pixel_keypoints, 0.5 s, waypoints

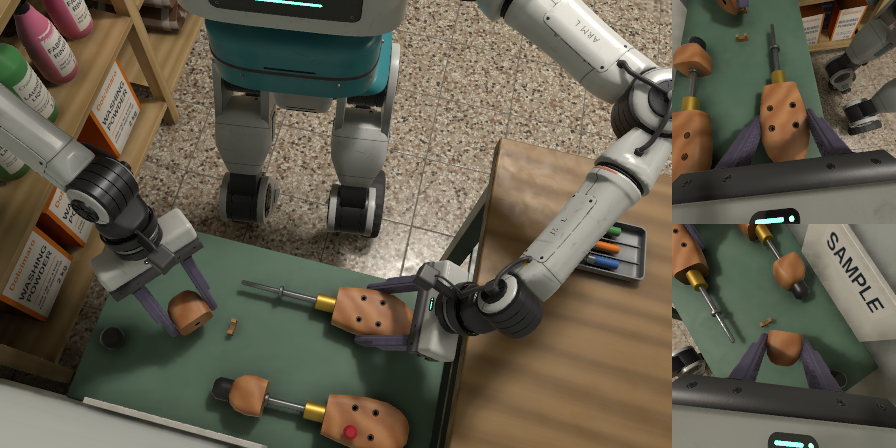R -215 131 855, 20 66 73, -80 54 -26, 55. L 55 141 903, -60 16 78, 24 -90 37, 73. Base. Camera 907, 4 -37 -93

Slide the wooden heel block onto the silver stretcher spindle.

R339519531392547540374603535 L589628501539597499528672503 B500500500
